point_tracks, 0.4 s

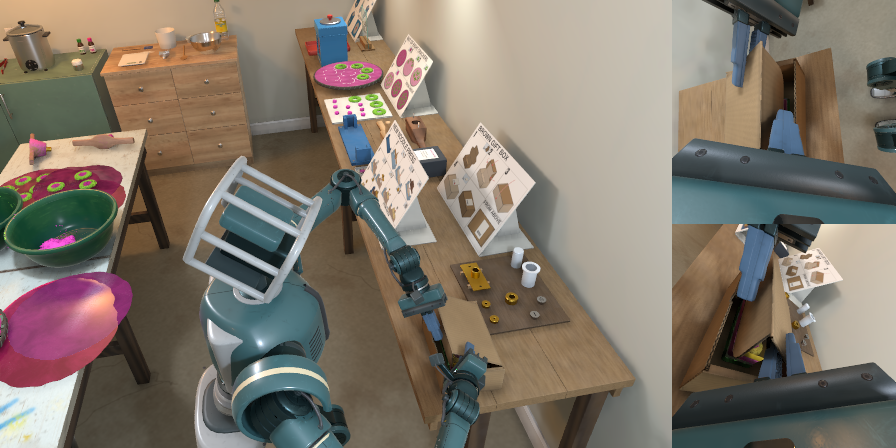R 320 306 1288, 29 -38 88, 44 -77 -47, 8. L 256 279 1339, 41 91 9, -85 34 41, 0. Base. Camera 1156, -6 -80 -60
0: (462.9, 380.3, 1.183)
1: (463.5, 352.5, 1.295)
2: (469.8, 345.0, 1.282)
10: (417.8, 291.0, 1.328)
11: (432.8, 334.5, 1.343)
12: (440.1, 332.5, 1.334)
base: (0.000, 0.000, 0.000)

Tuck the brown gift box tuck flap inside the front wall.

0: (460.9, 383.1, 1.187)
1: (462.0, 354.2, 1.298)
2: (467.7, 347.1, 1.286)
10: (418.0, 293.1, 1.333)
11: (433.0, 336.5, 1.348)
12: (440.3, 334.5, 1.340)
